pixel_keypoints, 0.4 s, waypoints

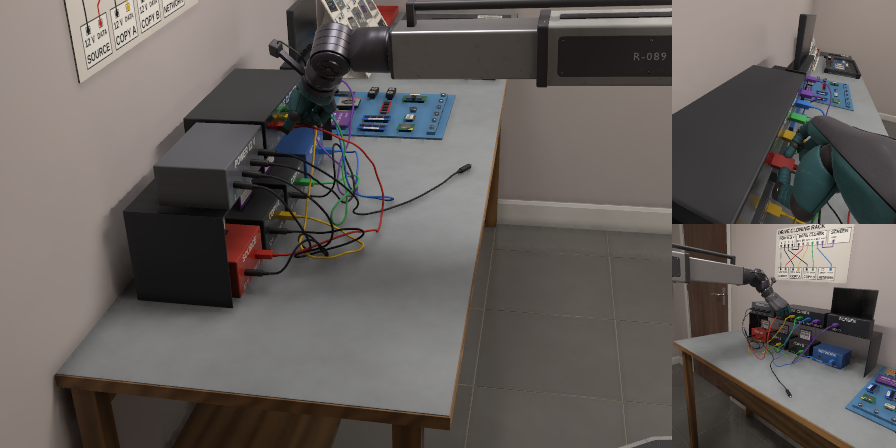R -91 -168 1620, -49 78 40, 22 -33 92, 0, tips 15 35 104, 19 61 103, 7 32 69, -8 28 64, -17 31 56. Base. Camera 777, -4 -89 -46

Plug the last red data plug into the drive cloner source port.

R476277501443362500446359500t505520488i504482488m500500500r500500498l501500501 B500500500
